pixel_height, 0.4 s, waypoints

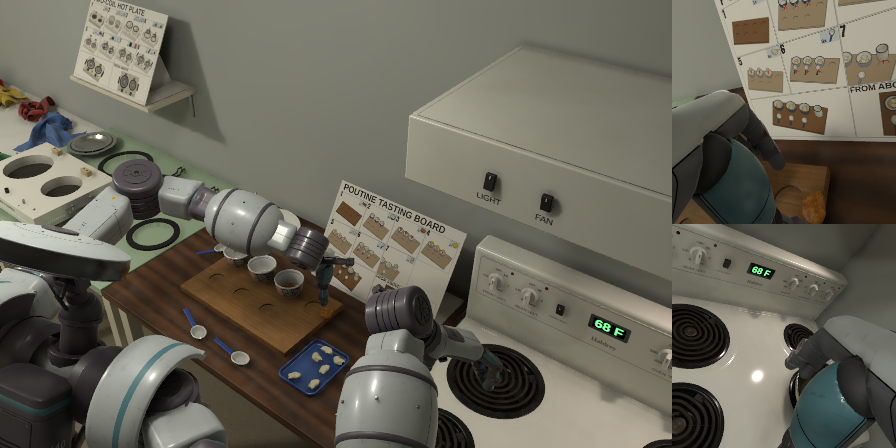R 200 922 783, 0 100 -1, 97 0 25, 119, tips 21 -14 152, 30 130 154, 6 130 155. L -38 1130 1286, 3 100 -1, -6 0 -100, 37, tips 21 -17 153, 21 -95 155, 9 -54 93. Camera 1248, 0 58 81, 100 1 0

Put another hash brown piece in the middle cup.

R448382327500500500500t500500500 L324290109498575496488t500495500i501508500m500500499
